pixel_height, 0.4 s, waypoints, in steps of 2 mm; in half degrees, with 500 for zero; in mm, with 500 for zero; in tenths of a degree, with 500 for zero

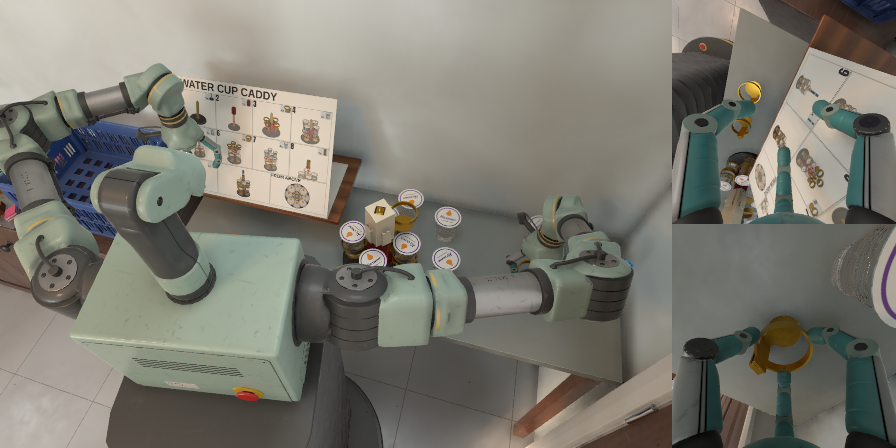R 414 1029 556, 0 100 -1, 99 0 -13, 60, tips 0 -38 146, 33 19 146, -32 19 146. L -405 819 771, 0 100 0, -59 0 81, 73, tips 0 45 147, 38 -22 146, -39 -22 147. Base. Camera 1859, -6 82 57, 100 7 0

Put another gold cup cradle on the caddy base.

R530264430500510500485t500511497i486491496m514492496 L196164520500500500501t500500500i500500500m500500500 B500500500
